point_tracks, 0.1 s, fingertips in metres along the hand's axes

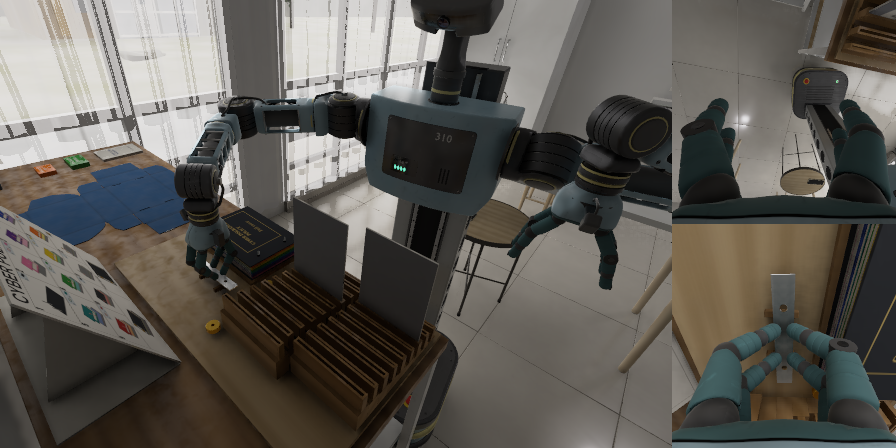R -276 102 788, -5 84 55, 64 -39 66, 5, tips 18 -11 130, 19 10 130, -19 11 129, -19 -11 130. L 366 58 570, -5 84 55, -85 -32 42, 112, tips 19 66 131, 19 -66 131, -19 -66 131, -19 66 131. Base. Camera 576, 5 -84 -55
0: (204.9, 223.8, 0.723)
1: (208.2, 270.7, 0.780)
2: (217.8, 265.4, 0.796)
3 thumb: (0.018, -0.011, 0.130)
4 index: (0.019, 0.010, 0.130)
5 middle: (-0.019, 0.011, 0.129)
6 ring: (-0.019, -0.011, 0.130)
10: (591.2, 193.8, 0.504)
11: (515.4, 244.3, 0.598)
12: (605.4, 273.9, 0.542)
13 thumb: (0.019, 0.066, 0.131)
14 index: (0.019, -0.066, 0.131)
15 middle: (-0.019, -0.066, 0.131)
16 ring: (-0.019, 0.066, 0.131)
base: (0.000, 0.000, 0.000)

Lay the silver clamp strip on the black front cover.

0: (204.4, 212.8, 0.711)
1: (209.4, 261.0, 0.769)
2: (216.2, 256.3, 0.784)
3 thumb: (0.018, -0.002, 0.126)
4 index: (0.019, -0.004, 0.123)
5 middle: (-0.019, -0.003, 0.122)
6 ring: (-0.019, 0.003, 0.123)
10: (591.4, 193.8, 0.505)
11: (515.5, 244.3, 0.598)
12: (605.6, 273.8, 0.543)
